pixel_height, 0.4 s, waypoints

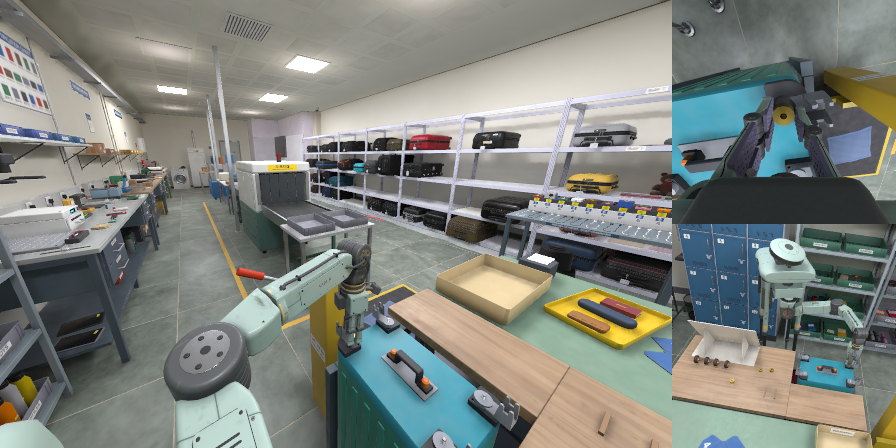R 44 484 530, 0 100 0, -38 0 93, 26. Base. Head 37 17. Camera 535, 0 29 96, 100 0 0

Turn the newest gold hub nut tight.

R350332051500593500489 B500500500
